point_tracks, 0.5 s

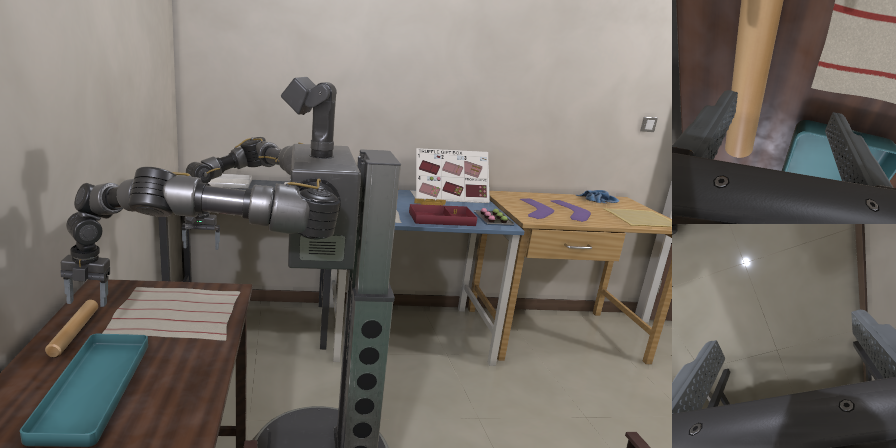R -520 83 2021, -7 94 33, -100 -6 -5, 110. L -676 206 1422, -12 94 32, 99 10 8, 77. Base. Camera 1584, 6 -94 -33
0: (199.9, 214.9, 1.982)
1: (217.3, 245.3, 2.024)
2: (183.4, 243.5, 2.018)
10: (84.5, 258.4, 1.383)
11: (104.3, 300.5, 1.426)
12: (67.4, 297.3, 1.418)
base: (0.000, 0.000, 0.000)

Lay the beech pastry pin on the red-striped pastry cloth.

0: (203.0, 207.3, 1.877)
1: (221.5, 239.4, 1.918)
2: (185.6, 237.7, 1.912)
10: (74.7, 269.2, 1.398)
11: (89.2, 311.1, 1.439)
12: (56.9, 306.4, 1.431)
